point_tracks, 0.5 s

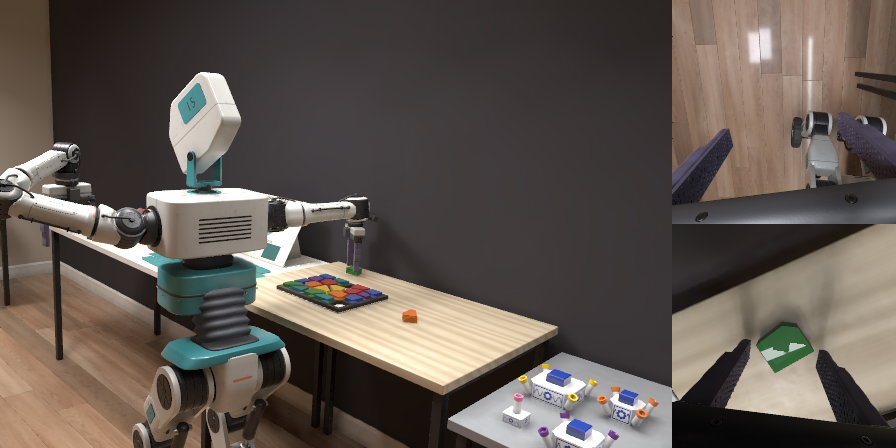R 69 170 2430, -5 98 19, 26 20 -95, 80. L -807 45 1800, -6 98 19, 60 -12 79, 128. Base. Camera 656, 5 -98 -19
0: (353.7, 235.9, 2.407)
1: (348.6, 261.5, 2.477)
2: (355.5, 267.9, 2.382)
10: (66.6, 198.5, 1.776)
11: (90.5, 234.4, 1.858)
12: (43.6, 241.3, 1.741)
base: (0.000, 0.000, 0.000)

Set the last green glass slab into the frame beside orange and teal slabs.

0: (353.6, 237.6, 2.408)
1: (348.5, 263.1, 2.478)
2: (355.4, 269.6, 2.383)
